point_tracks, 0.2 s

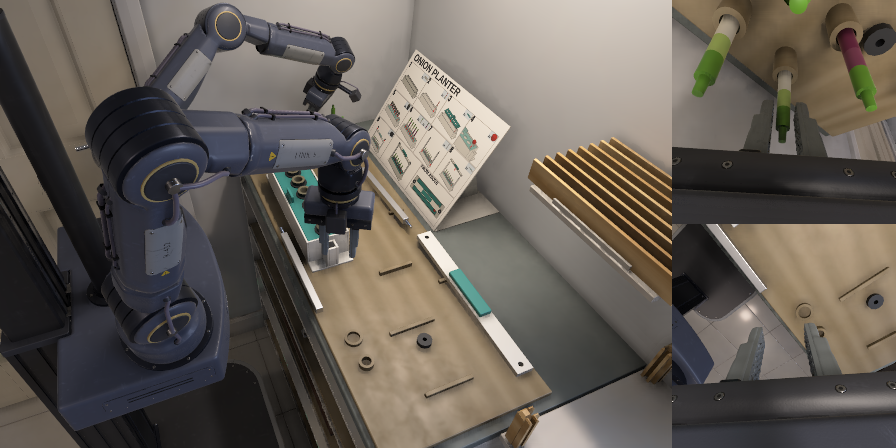R 5 43 886, 0 73 68, 99 11 -11, 38. L -77 -302 1420, -38 56 74, -39 63 -67, 20. Base. Camera 854, 0 -73 -69
0: (338.7, 195.4, 0.804)
1: (321.9, 245.3, 0.889)
2: (354.2, 248.9, 0.883)
10: (323.2, 85.3, 1.332)
11: (305.1, 120.7, 1.407)
12: (310.9, 114.0, 1.434)
base: (0.000, 0.000, 0.000)

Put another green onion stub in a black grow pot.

0: (338.7, 195.5, 0.804)
1: (322.0, 245.3, 0.889)
2: (354.2, 249.0, 0.883)
10: (323.2, 85.2, 1.332)
11: (305.3, 120.3, 1.409)
12: (310.7, 114.1, 1.433)
